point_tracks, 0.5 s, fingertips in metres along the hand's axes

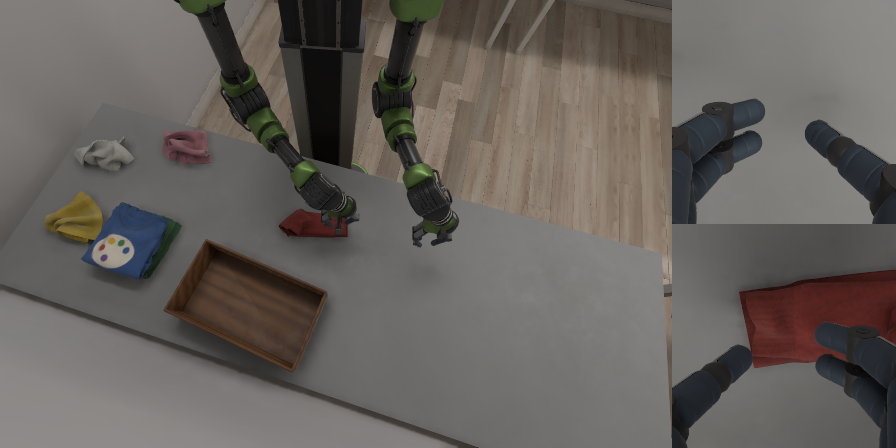R 9 -9 1042, -6 34 94, -100 -5 -5, 40, tips 0 -29 145, 12 28 147, -12 28 147. L 277 52 949, -6 48 87, 99 12 0, 26, tips 0 22 146, 12 -21 147, -12 -21 147. Base. Camera 1835, 1 -34 -94
0: (340.7, 206.2, 0.929)
1: (346.7, 220.7, 1.043)
2: (328.7, 219.7, 1.040)
3 thumb: (0.000, -0.029, 0.145)
4 index: (0.012, 0.028, 0.147)
5 middle: (-0.012, 0.028, 0.147)
10: (439.9, 220.9, 0.845)
11: (433.7, 241.2, 0.949)
12: (418.5, 239.4, 0.949)
13 thumb: (0.000, 0.022, 0.146)
14 index: (0.012, -0.021, 0.147)
15 middle: (-0.012, -0.021, 0.147)
base: (0.000, 0.000, 0.000)

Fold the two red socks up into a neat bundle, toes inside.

0: (346.2, 203.2, 0.944)
1: (351.2, 217.7, 1.059)
2: (333.4, 216.8, 1.055)
10: (446.1, 217.9, 0.841)
11: (439.3, 238.9, 0.945)
12: (424.1, 237.1, 0.945)
13 thumb: (0.000, 0.023, 0.146)
